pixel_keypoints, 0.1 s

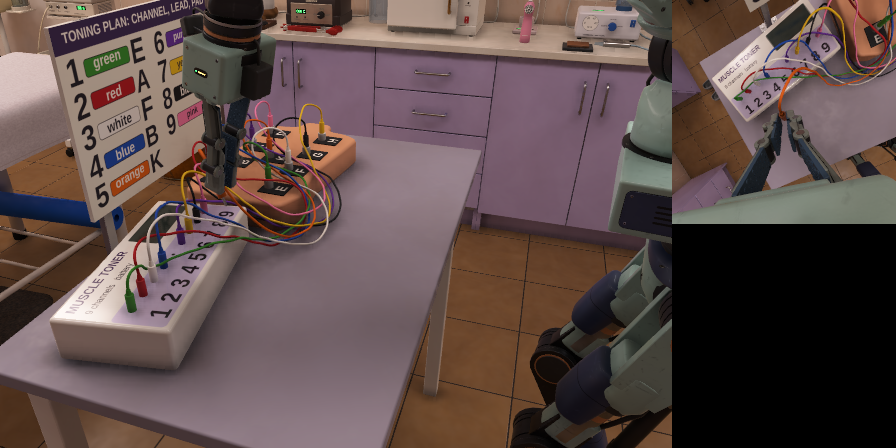R -149 -65 750, -18 79 59, 53 -43 74, 11. Base. Camera 549, -1 -87 -49

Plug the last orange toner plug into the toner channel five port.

R387299529365423531375414522 B500500500
